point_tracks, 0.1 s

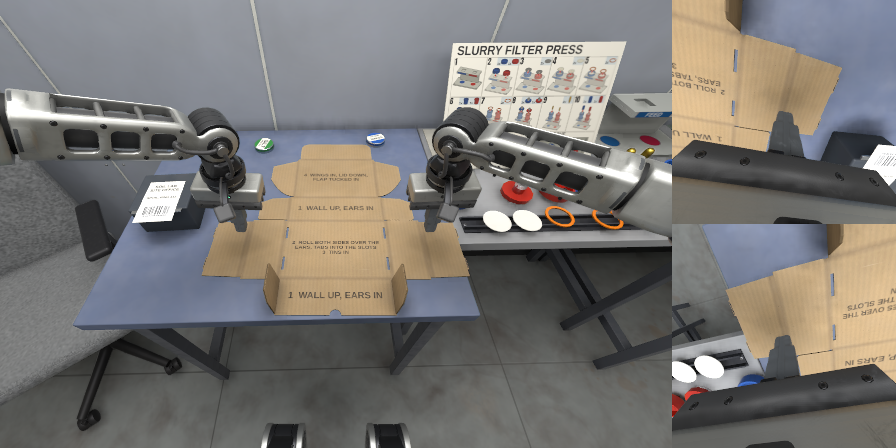R 190 1 573, 6 62 78, -100 4 4, 0. L -191 2 573, -6 62 78, -100 -3 -5, 0. Base. Head 0 52. Camera 518, 0 -62 -79
0: (444.0, 179.7, 0.479)
1: (434.4, 223.5, 0.572)
2: (424.4, 223.9, 0.573)
10: (225.8, 179.9, 0.479)
11: (235.0, 223.6, 0.572)
12: (245.1, 224.0, 0.573)
base: (0.000, 0.000, 0.000)
head: (0.001, 0.906)

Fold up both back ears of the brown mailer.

0: (436.8, 164.0, 0.518)
1: (430.6, 207.1, 0.611)
2: (420.9, 207.7, 0.613)
10: (232.6, 164.7, 0.517)
11: (238.6, 207.6, 0.611)
12: (248.2, 208.1, 0.612)
head: (-0.001, 0.903)
